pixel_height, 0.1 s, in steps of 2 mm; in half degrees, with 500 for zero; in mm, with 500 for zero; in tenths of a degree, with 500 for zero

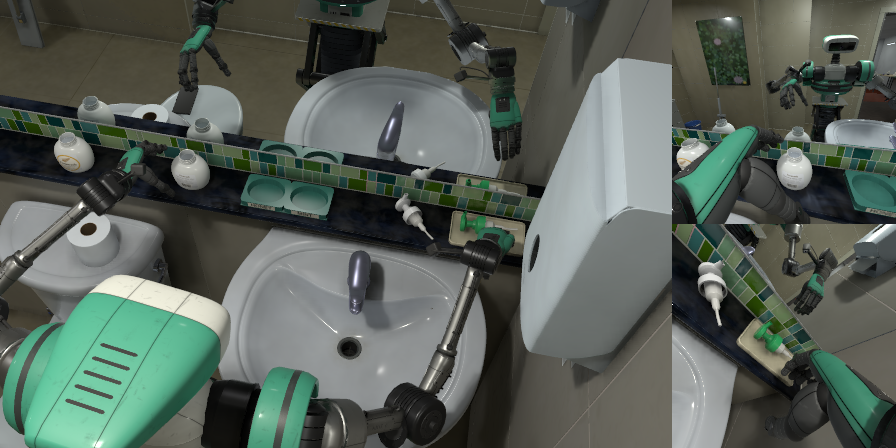R 367 1245 821, 27 96 4, 29 -12 95, 63, tips 15 10 124, 21 87 125, 4 89 125, -12 87 122, -28 89 109. L -377 1152 1002, 55 75 36, 27 25 -93, 96, tips 15 12 123, 21 -106 124, 4 -106 125, -13 -107 122, -28 -104 102. Base. Camera 2310, 1 80 59, 100 -1 0

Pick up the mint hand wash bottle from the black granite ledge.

R478240539503497486495t500505500i500496500m500497500r500500500l500500500 L164173561510487476500 B500500500
